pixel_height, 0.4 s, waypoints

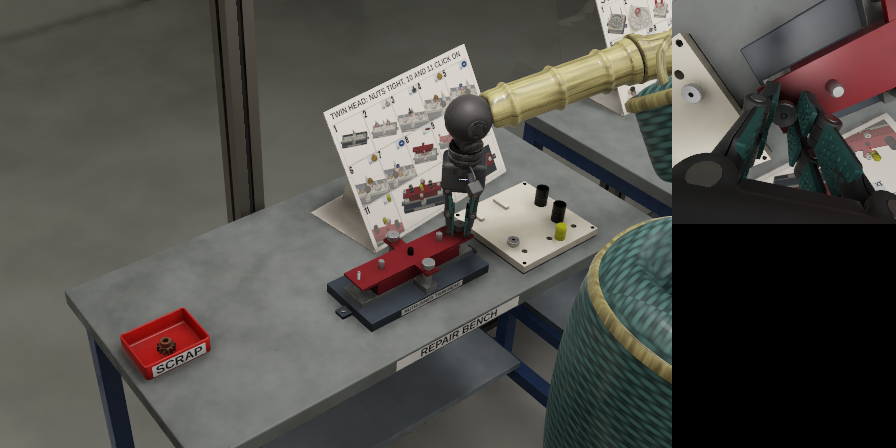R 239 1118 1484, 1 100 0, -99 1 13, 20. Base. Camera 1211, 0 60 80, 100 0 0

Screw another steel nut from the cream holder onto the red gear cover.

R458221091501575500480 B500500500
